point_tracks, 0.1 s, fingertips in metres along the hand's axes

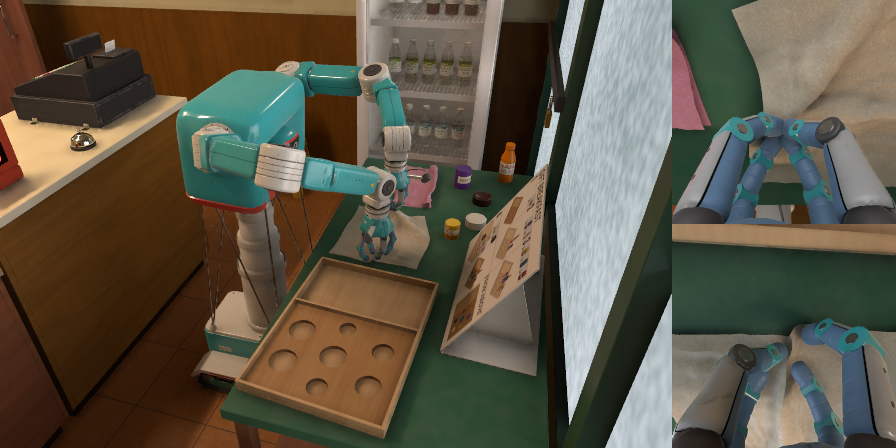R 107 80 1374, 3 84 54, -43 -48 76, 10, tips 0 -6 123, 28 0 123, 0 18 122, -27 0 122. L 168 -51 1507, 3 83 56, 45 49 -75, 3, tips 0 7 121, 8 0 122, 0 -10 121, -4 0 122. Base. Camera 841, -3 -83 -55
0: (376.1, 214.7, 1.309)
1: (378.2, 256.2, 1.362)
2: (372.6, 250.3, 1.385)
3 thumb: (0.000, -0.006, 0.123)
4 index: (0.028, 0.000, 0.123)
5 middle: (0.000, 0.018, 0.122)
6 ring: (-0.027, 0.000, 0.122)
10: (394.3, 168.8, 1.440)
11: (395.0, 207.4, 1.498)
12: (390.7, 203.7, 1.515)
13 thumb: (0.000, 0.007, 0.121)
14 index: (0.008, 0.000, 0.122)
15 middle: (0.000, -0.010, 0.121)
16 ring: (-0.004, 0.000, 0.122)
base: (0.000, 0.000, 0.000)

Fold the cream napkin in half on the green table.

0: (375.7, 215.4, 1.311)
1: (376.6, 255.7, 1.369)
2: (372.9, 251.7, 1.384)
3 thumb: (0.000, 0.004, 0.116)
4 index: (0.011, 0.000, 0.117)
5 middle: (0.000, 0.002, 0.115)
6 ring: (-0.011, 0.000, 0.116)
10: (394.3, 168.8, 1.440)
11: (394.7, 207.1, 1.499)
12: (391.0, 203.9, 1.514)
13 thumb: (0.000, -0.002, 0.117)
14 index: (-0.006, 0.000, 0.113)
15 middle: (0.000, 0.002, 0.114)
16 ring: (0.010, 0.000, 0.113)
